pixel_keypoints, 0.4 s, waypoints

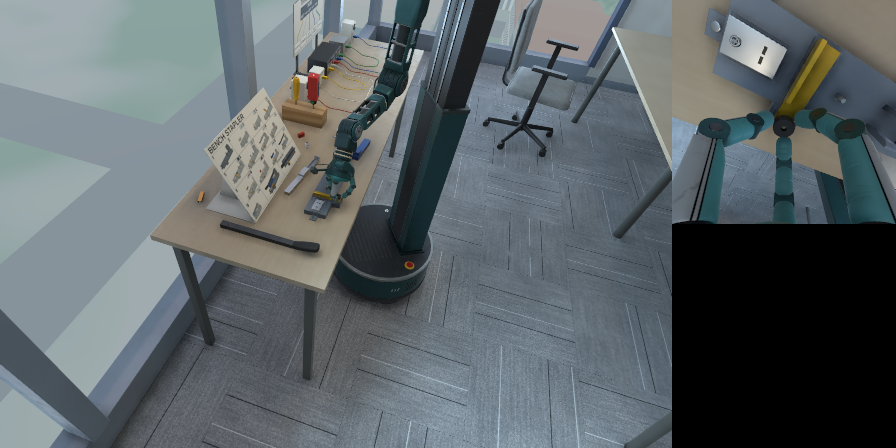R 7 -104 1454, -7 68 73, 34 -67 66, 27, tips 0 -21 152, 19 11 153, -19 11 153. Base. Camera 1024, 7 -69 -72

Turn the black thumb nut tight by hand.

R503415499504462497498446500t500499501i500500500m500500500 B500500500
